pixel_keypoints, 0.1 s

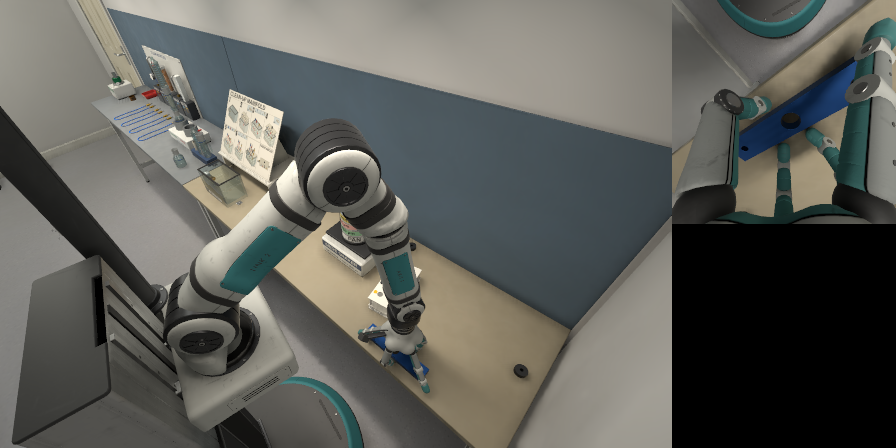R 176 352 882, 9 72 69, 71 -53 46, 59, tips 0 -37 147, 110 -36 132, 22 30 147, -22 30 146, -109 -35 132. Base. Camera 1696, -9 -72 -69

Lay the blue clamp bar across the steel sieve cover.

R564656500554701502569675498t500505500i503499497m497496500r503496500l497499496
